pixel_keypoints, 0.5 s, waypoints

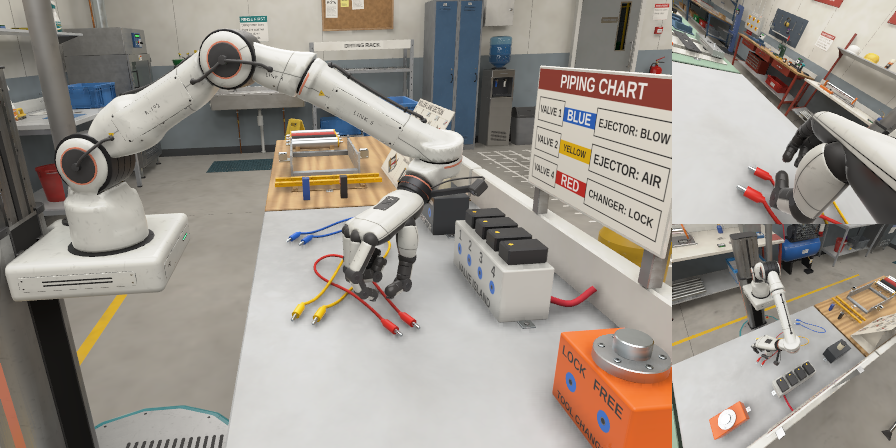R 75 130 851, -6 99 12, -82 2 -56, 7, tips 25 46 155, 25 87 157, 9 62 106, -15 57 94, -31 55 84. Base. Camera 460, -3 -94 -34

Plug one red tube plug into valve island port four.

R570529517569628515560631519t500499500i500501500m500500500r501500501l501500499 B500500500
